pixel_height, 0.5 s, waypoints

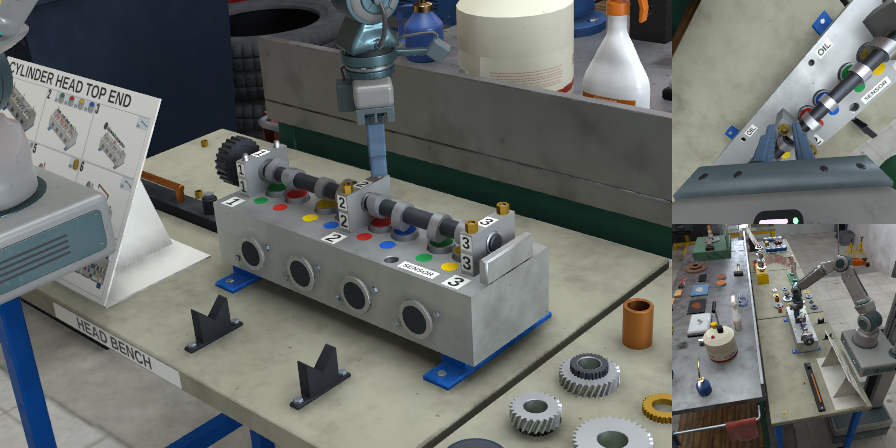R 7 521 1278, 0 100 0, 3 0 -100, 23. Base. Camera 712, -4 43 90, 100 9 0

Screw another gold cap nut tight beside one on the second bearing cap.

R377161192500501500484 B500500500
